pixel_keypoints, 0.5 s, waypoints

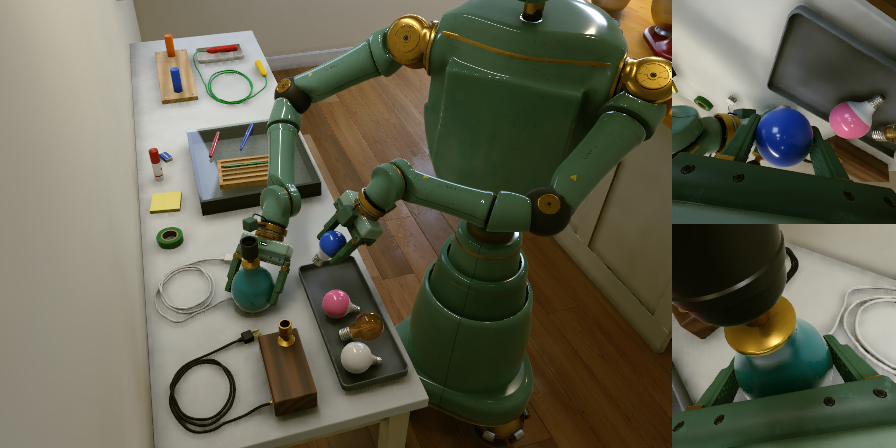R -181 148 1259, -28 94 -17, -94 -24 24, 95. L -13 50 1252, -61 65 45, 42 75 -51, 58. Camera 1750, 0 -77 -64

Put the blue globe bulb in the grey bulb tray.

R432523501443614499389591503 L528496516496566511493534521
